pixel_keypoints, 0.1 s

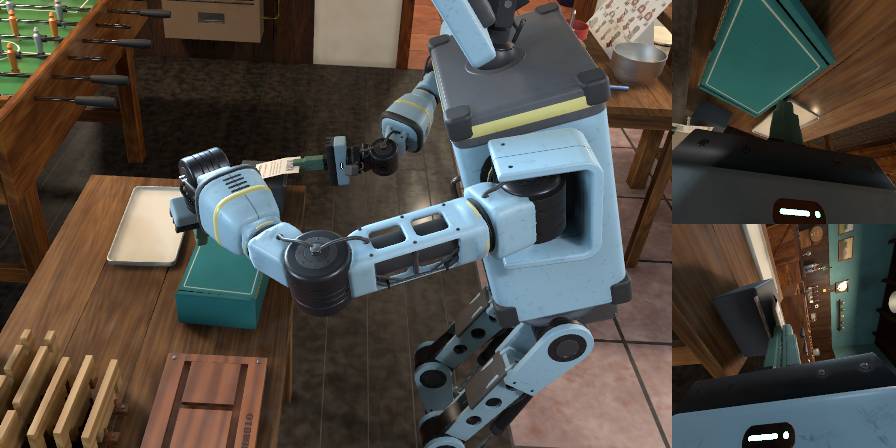R -92 -144 1724, -99 8 8, -11 -81 -57, 0. L -259 27 1369, -19 55 81, -91 22 -36, 0. Base. Camera 1002, 4 -81 -59

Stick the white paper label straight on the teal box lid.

R512396486463402483463396485 L368466500
